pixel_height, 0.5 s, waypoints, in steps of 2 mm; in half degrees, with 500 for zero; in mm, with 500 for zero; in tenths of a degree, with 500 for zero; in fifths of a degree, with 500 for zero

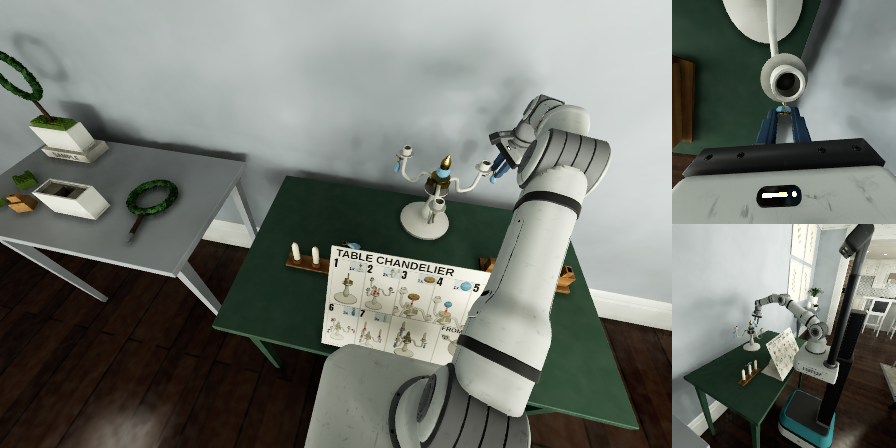R 519 600 692, -3 99 14, -20 -15 97, 19. Base. Head 13 52. Camera 1570, 0 78 62, 100 0 0

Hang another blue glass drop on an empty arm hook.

R491172482499499504498
